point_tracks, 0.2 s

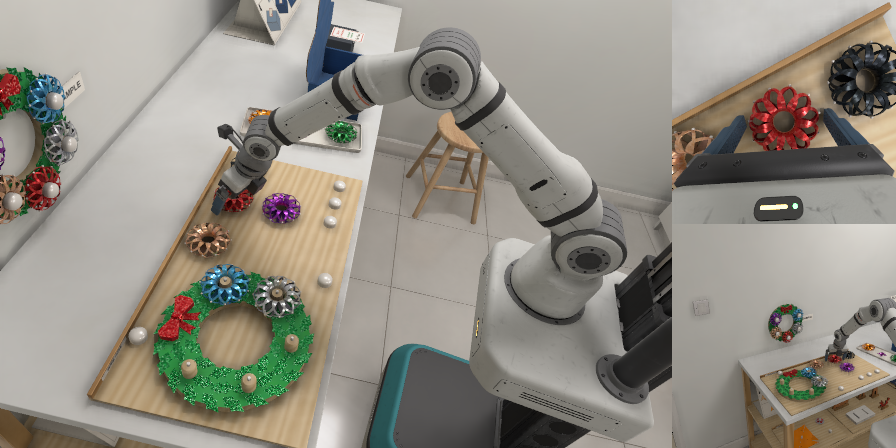R -238 -65 1076, -44 46 77, 53 -56 64, 106. Camera 1591, 14 -68 -72
0: (248.0, 166.3, 0.983)
1: (213.8, 209.4, 1.035)
2: (250.2, 181.5, 1.116)

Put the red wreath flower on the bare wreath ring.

0: (248.0, 166.5, 0.982)
1: (218.1, 206.3, 1.044)
2: (246.5, 184.6, 1.106)
